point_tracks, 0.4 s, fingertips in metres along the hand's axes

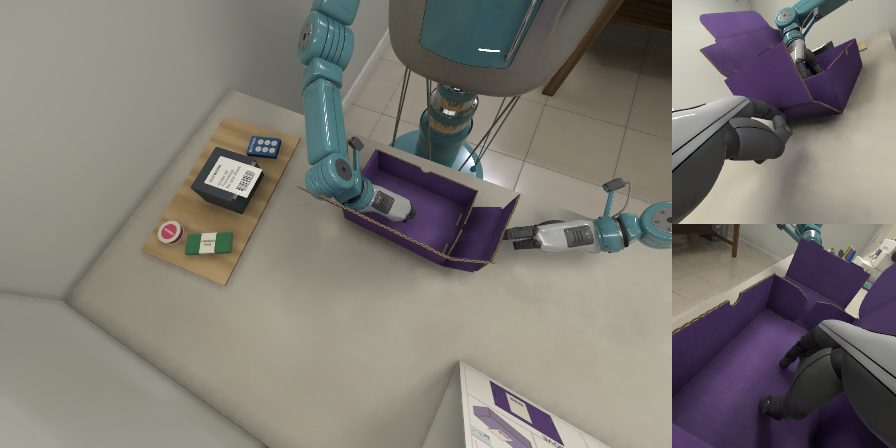R 134 -34 690, 25 8 97, 86 43 -26, 29, tips 16 15 124, 16 74 125, 6 44 73. L 372 33 639, -34 15 93, 92 -14 36, 0, tips 33 -78 95, 29 -109 122, 5 -40 64. Base. Camera 657, -10 -37 -93
0: (390.0, 200.2, 0.574)
1: (384.1, 203.8, 0.696)
2: (403.7, 212.9, 0.684)
3 thumb: (0.016, 0.015, 0.124)
4 index: (0.016, 0.074, 0.125)
5 middle: (0.006, 0.044, 0.073)
10: (571.5, 231.6, 0.527)
11: (514.4, 238.0, 0.642)
12: (507.7, 239.6, 0.635)
13 thumb: (0.033, -0.078, 0.095)
14 index: (0.029, -0.109, 0.122)
15 middle: (0.005, -0.040, 0.064)
base: (0.000, 0.000, 0.000)

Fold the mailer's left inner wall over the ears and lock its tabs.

0: (389.0, 201.6, 0.586)
1: (382.7, 204.1, 0.709)
2: (403.3, 213.7, 0.696)
3 thumb: (0.015, 0.014, 0.125)
4 index: (0.015, 0.080, 0.125)
10: (557.5, 212.2, 0.501)
11: (508.0, 227.3, 0.618)
12: (500.0, 228.8, 0.613)
13 thumb: (0.033, -0.079, 0.095)
14 index: (0.030, -0.113, 0.120)
15 middle: (0.005, -0.040, 0.063)
